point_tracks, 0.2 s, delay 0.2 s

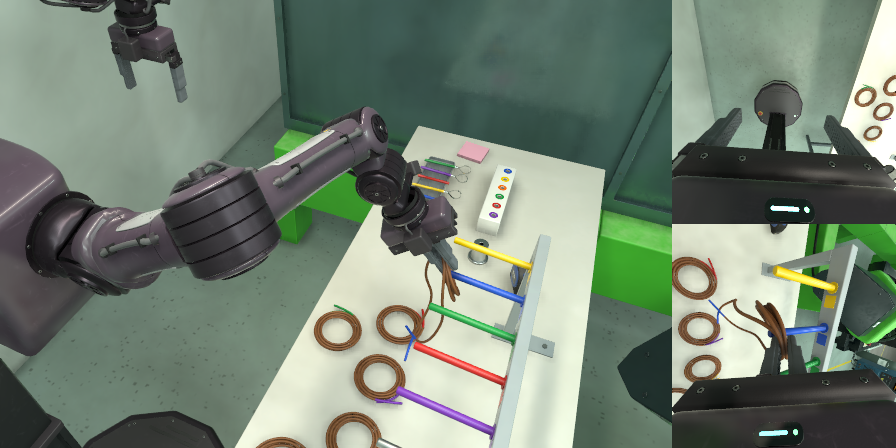R 184 65 877, 57 65 51, 81 -32 -50, 8. L -348 -262 1020, 0 71 70, 92 28 -28, 110. Camera 993, 0 -71 -70
0: (410.0, 215.0, 0.816)
1: (438.1, 264.7, 0.884)
2: (453.7, 259.9, 0.870)
10: (138.3, 26.6, 0.936)
11: (182.6, 94.3, 1.002)
12: (127.4, 80.2, 1.039)

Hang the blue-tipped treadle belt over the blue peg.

0: (453.8, 234.1, 0.798)
1: (481.3, 282.3, 0.865)
2: (493.0, 279.1, 0.855)
10: (138.0, 26.6, 0.936)
11: (182.4, 94.2, 1.002)
12: (127.3, 80.1, 1.039)
